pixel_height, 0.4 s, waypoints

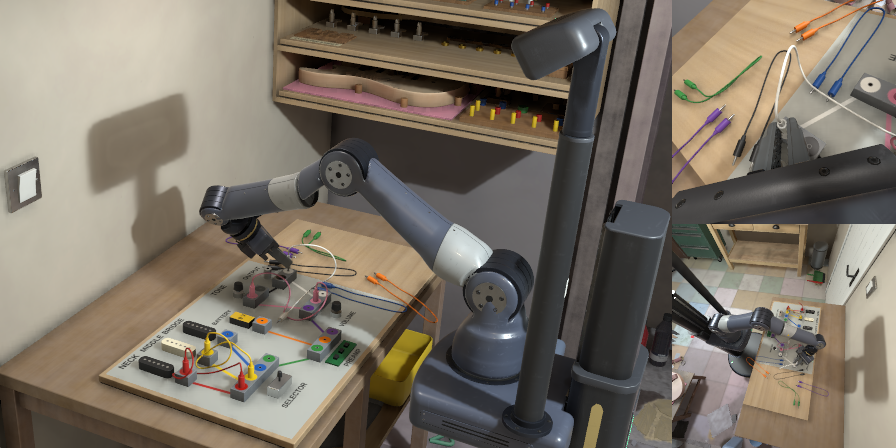R -68 965 1836, 64 71 29, 42 -1 -91, 10. Base. Camera 1035, 2 43 90, 100 -5 0

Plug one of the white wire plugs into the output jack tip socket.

R284265054500500501490 B500500500
